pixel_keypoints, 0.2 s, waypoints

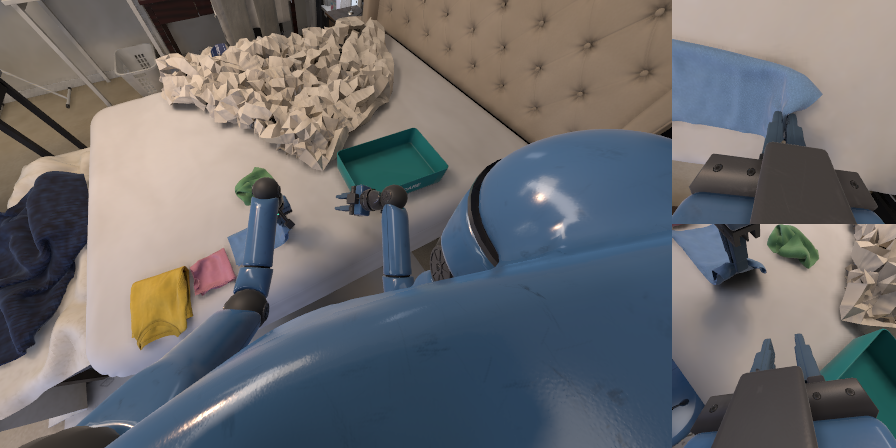R 15 -76 804, -67 -1 74, 9 -99 7, 31. L -207 -14 846, -4 36 93, 87 -45 21, 8. Base. Camera 809, 0 -47 -88

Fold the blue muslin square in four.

R529464500 L429475472442490477437494481 B500500500
